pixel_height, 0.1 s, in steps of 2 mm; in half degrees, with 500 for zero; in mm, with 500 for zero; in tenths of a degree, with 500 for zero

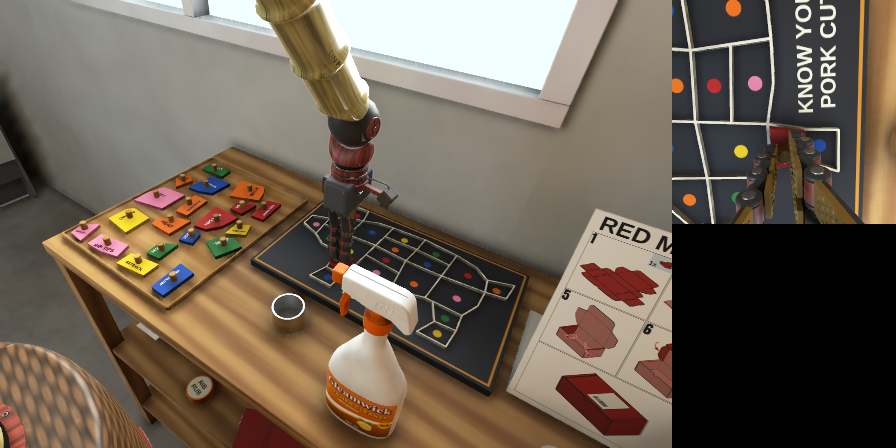R 45 525 573, 1 100 0, -54 0 -84, 10. Base. Camera 1450, 4 63 78, 100 -6 0

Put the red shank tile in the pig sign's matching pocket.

R342249461501503500490 B500500500
